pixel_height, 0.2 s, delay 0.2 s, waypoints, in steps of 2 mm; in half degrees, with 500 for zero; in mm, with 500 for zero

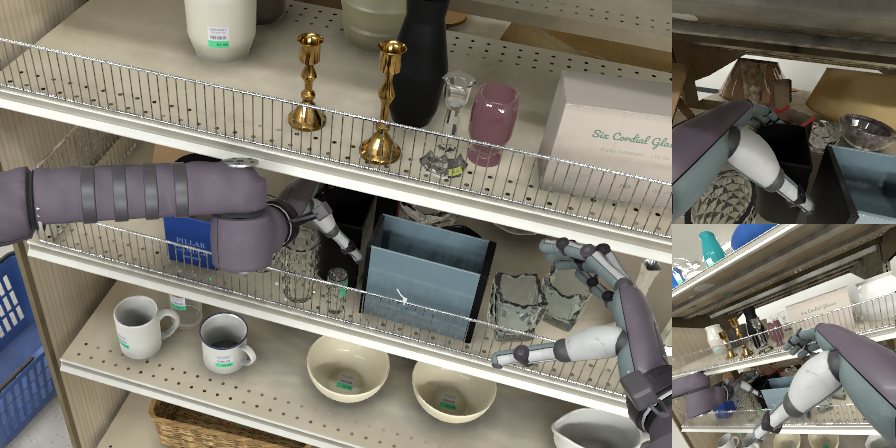R 231 574 538, -69 41 59, 46 -39 80, 114, tips 15 -24 137, 21 109 141, 4 109 141, -13 110 136, -28 111 118. L 69 776 884, 69 66 30, 15 27 -95, 111, tips 15 21 139, 21 -106 141, 4 -105 140, -13 -106 136, -28 -108 120. Camera 1677, 4 66 75, 100 -6 0

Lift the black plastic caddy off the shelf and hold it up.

R527302552500500500500 L351222448500500500498t500497501i500502500m500502500r500503500l501502501
